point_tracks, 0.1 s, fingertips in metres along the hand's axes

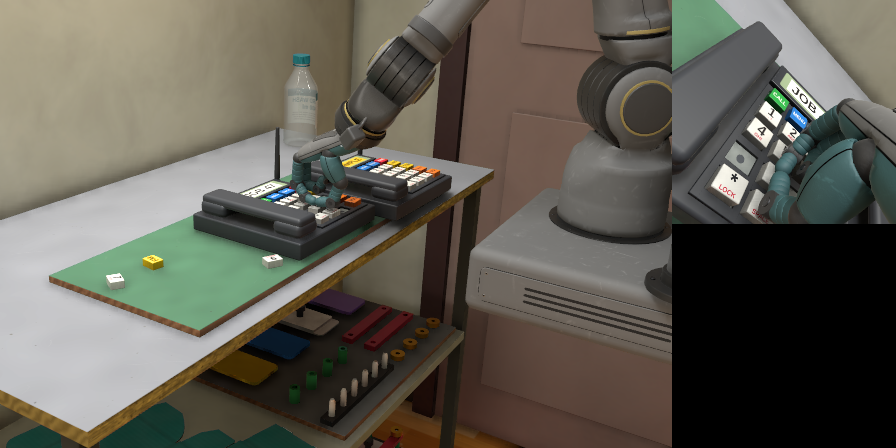R -25 -20 1013, -4 93 36, -80 -24 55, 0, tips 15 32 89, 16 43 90, 6 37 62. Base. Camera 1094, 4 -93 -36
0: (318.2, 115.6, 0.970)
1: (321.5, 209.2, 1.007)
2: (309.3, 205.5, 1.018)
3 thumb: (0.015, 0.032, 0.089)
4 index: (0.016, 0.043, 0.090)
5 middle: (0.006, 0.037, 0.062)
base: (0.000, 0.000, 0.000)

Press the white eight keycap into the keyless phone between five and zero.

0: (318.2, 125.5, 0.974)
1: (322.1, 218.4, 1.011)
2: (309.7, 214.7, 1.022)
3 thumb: (0.015, 0.033, 0.091)
4 index: (0.016, 0.043, 0.092)
5 middle: (0.006, 0.037, 0.063)
